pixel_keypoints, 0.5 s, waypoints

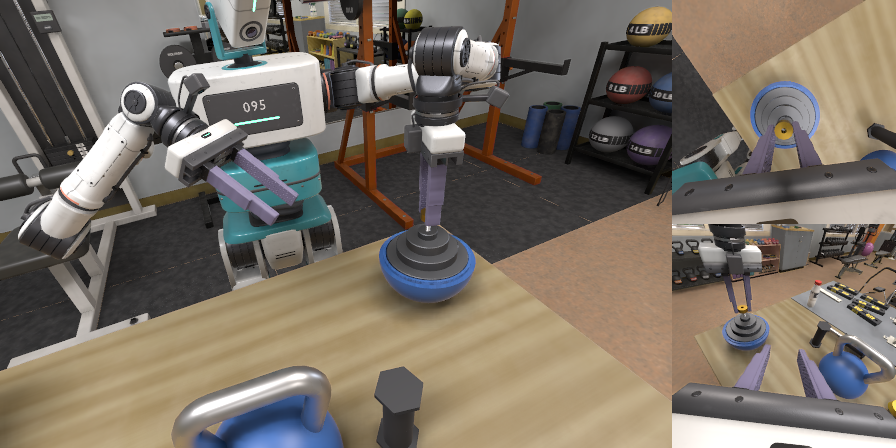R -89 -29 545, 79 61 1, -41 54 -74, 50. L 167 -21 615, 9 83 56, 5 55 -83, 32. Base. Camera 506, -9 -83 -55

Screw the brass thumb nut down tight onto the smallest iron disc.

R383402500 L595392504593491525589482483 B500500500
